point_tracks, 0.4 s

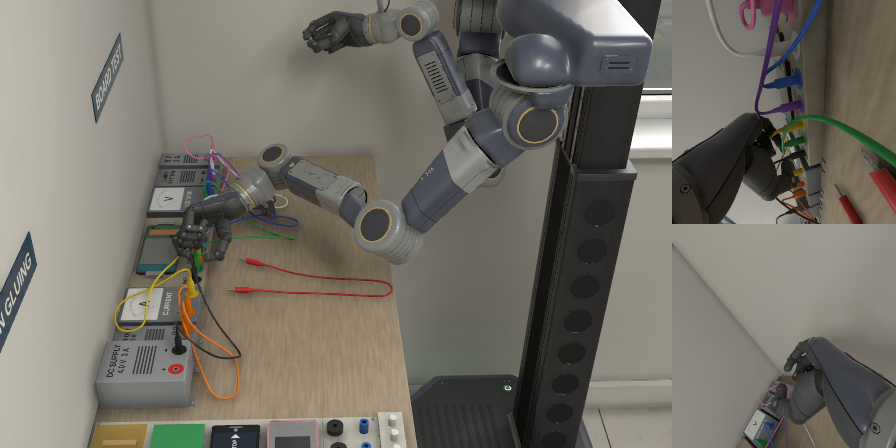R -63 -357 1755, -88 47 4, -24 -53 81, 10, tips 18 29 107, 18 65 108, 7 43 74, -10 40 66, -21 39 59. L -254 67 1607, -17 88 -44, 98 12 -14, 10, tips 18 -29 107, 18 -65 107, 6 -44 75, -10 -41 65, -22 -39 57. Base. Camera 999, 1 -84 -55
0: (356.9, 14.0, 1.749)
1: (305.0, 45.8, 1.742)
2: (301.8, 40.2, 1.767)
3: (0.018, 0.029, 0.107)
4: (0.018, 0.065, 0.108)
5: (0.007, 0.043, 0.074)
6: (-0.010, 0.040, 0.066)
7: (-0.021, 0.039, 0.059)
10: (210.5, 202.4, 1.660)
11: (203.0, 261.1, 1.605)
12: (187.0, 259.0, 1.609)
13: (0.018, -0.029, 0.107)
14: (0.018, -0.065, 0.107)
15: (0.006, -0.044, 0.075)
16: (-0.010, -0.041, 0.065)
17: (-0.022, -0.039, 0.057)
base: (0.000, 0.000, 0.000)

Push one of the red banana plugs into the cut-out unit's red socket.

0: (356.7, 14.3, 1.750)
1: (304.9, 46.1, 1.743)
2: (301.6, 40.4, 1.768)
10: (210.4, 195.8, 1.658)
11: (203.0, 254.2, 1.602)
12: (186.8, 252.1, 1.607)
13: (0.018, -0.029, 0.106)
14: (0.017, -0.065, 0.108)
17: (-0.021, -0.040, 0.059)
